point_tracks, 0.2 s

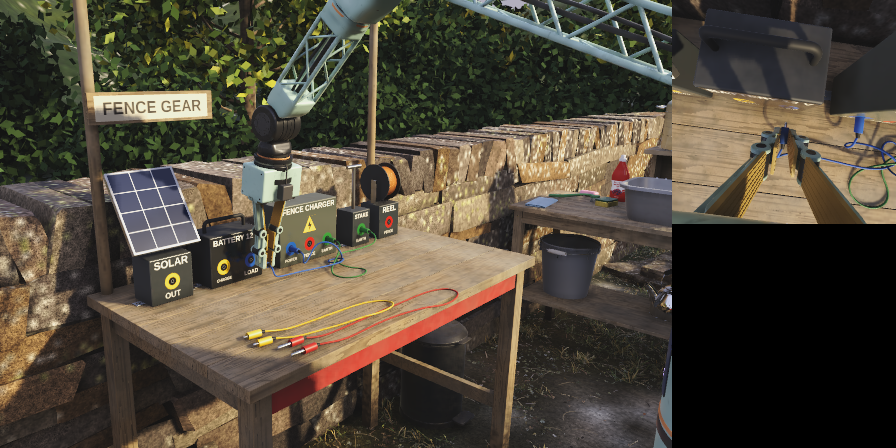R -176 82 1465, -12 93 36, 69 -18 70, 14. Base. Camera 514, 1 -97 -25
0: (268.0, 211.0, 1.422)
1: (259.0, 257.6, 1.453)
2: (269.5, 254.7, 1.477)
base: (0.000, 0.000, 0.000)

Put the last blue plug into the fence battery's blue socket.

0: (267.5, 211.4, 1.427)
1: (260.1, 257.0, 1.463)
2: (266.4, 255.3, 1.477)
